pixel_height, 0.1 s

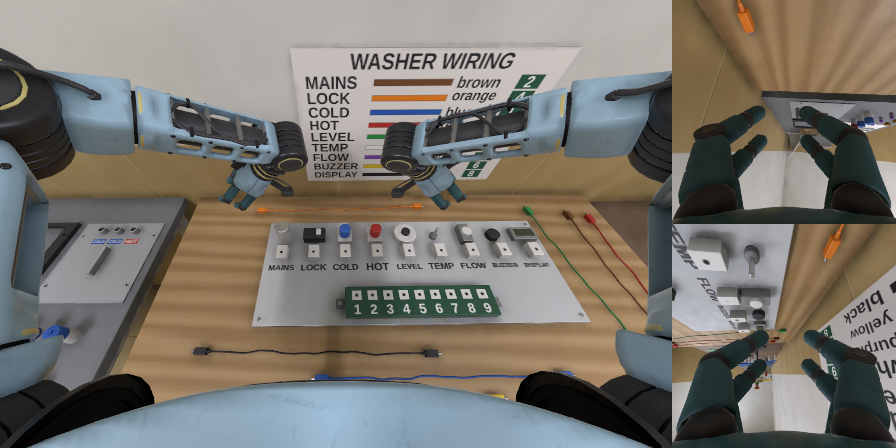R 275 396 382, 71 68 18, -17 -8 98, 36, tips 19 -23 131, 19 28 131, -19 28 131, -19 -28 131. L -247 399 380, -72 68 14, -11 10 -99, 35, tips 19 23 132, 19 -27 132, -19 -27 132, -19 27 132. Base. Camera 561, 0 81 58, 100 0 0

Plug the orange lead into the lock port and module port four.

R443188158498500500486t500505500i500490500m500490500r500510500 L238189153501500500489t500495499i500506499m500506499r500493499 B500500500
